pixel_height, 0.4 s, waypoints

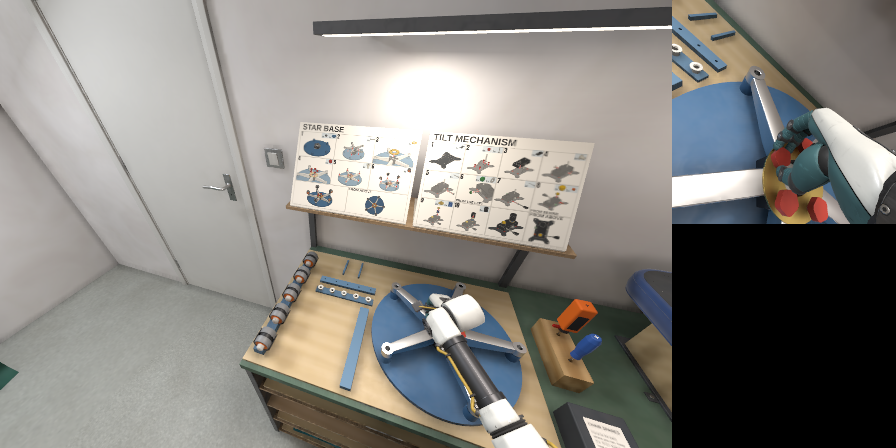R 312 703 449, 0 100 0, 17 0 98, 17, tips 6 31 123, 25 61 125, 5 66 125, -9 41 57, -21 41 52. Base. Head -13 35. Camera 817, 0 58 82, 100 0 0

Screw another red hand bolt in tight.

R431318114500500499514t505493501i499508500m501504500r500499504l500499504
